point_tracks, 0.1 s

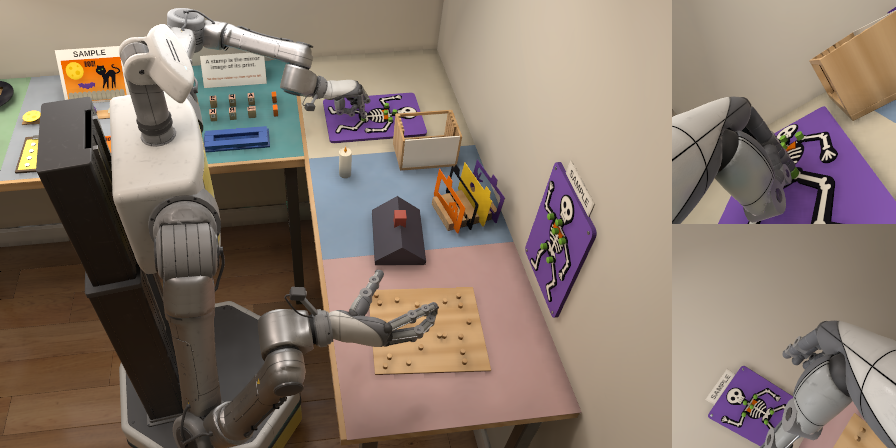R 122 122 1144, 68 -57 46, 73 51 -45, 104, tips 9 -10 133, 25 112 135, 7 113 135, -11 113 131. L 77 -325 1893, 46 57 68, -86 46 20, 0, tips 22 -47 87, 18 -53 135, 6 -47 81, -11 -43 71. Base. Camera 1233, 0 -66 -75
0: (358.4, 334.3, 1.088)
1: (376.5, 272.4, 1.172)
2: (430.1, 310.7, 1.116)
3: (0.009, -0.010, 0.133)
4: (0.025, 0.112, 0.135)
5: (0.007, 0.113, 0.135)
6: (-0.011, 0.113, 0.131)
10: (342.6, 84.9, 1.812)
11: (358.0, 115.5, 1.895)
12: (363.8, 112.2, 1.891)
13: (0.022, -0.047, 0.087)
14: (0.018, -0.053, 0.135)
15: (0.006, -0.047, 0.081)
16: (-0.011, -0.043, 0.071)
base: (0.000, 0.000, 0.000)

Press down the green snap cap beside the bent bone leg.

0: (359.7, 333.4, 1.090)
1: (377.7, 271.7, 1.174)
2: (431.3, 309.9, 1.118)
10: (343.5, 84.6, 1.813)
11: (358.2, 115.5, 1.897)
12: (364.1, 112.2, 1.893)
13: (0.022, -0.047, 0.086)
14: (0.018, -0.051, 0.134)
16: (-0.011, -0.043, 0.072)
